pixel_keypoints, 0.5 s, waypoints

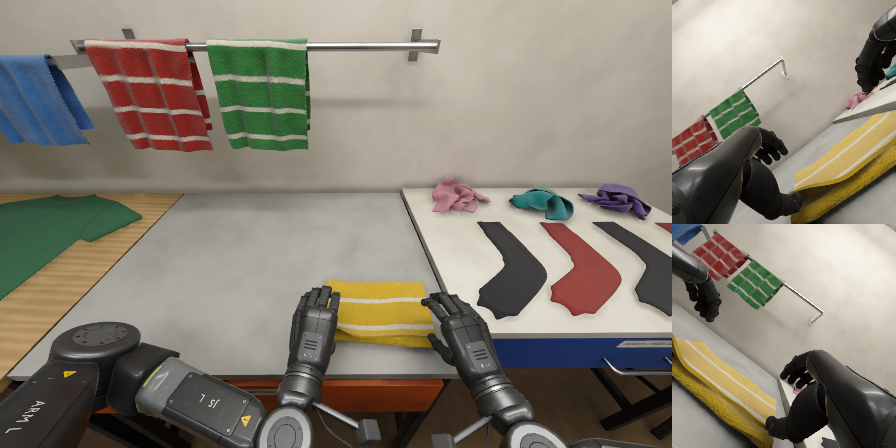R 189 193 489, -13 3 99, -12 -99 2, 55, tips 15 12 124, 21 82 125, 4 82 125, -13 82 122, -28 84 109. L -10 184 502, 13 3 99, -12 99 -2, 56, tips 15 -11 124, 21 -82 125, 4 -82 125, -13 -82 121, -27 -84 109. Base. Head 0 30. Camera 681, 0 -80 -60

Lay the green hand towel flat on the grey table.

R634686497597674498592612497t500500500i500500500m500500500r500500500l500500500 L482673496492658498495608496t500500500i500500500r501500500l500500500 B500500500
